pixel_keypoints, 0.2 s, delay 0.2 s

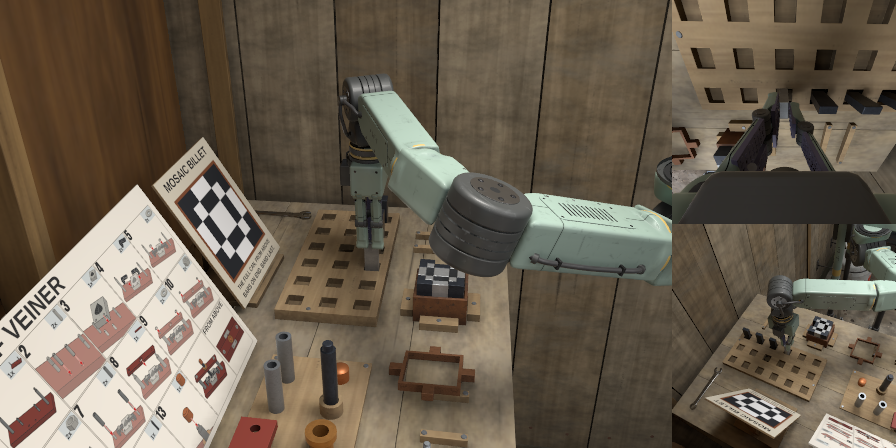R 60 20 1194, 4 88 48, 18 -48 86, 11. Base. Camera 675, -4 -88 -48

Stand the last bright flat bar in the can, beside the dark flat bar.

R536378474536482479539473471 B500500500
